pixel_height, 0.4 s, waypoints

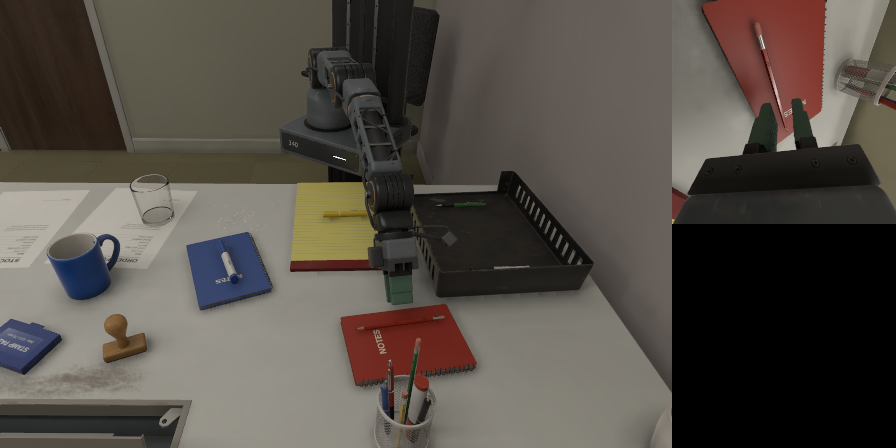R 117 564 582, 9 81 -58, 13 -59 -80, 21. Camera 629, 0 57 82, 100 0 0

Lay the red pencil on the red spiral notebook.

R395246141520500504558
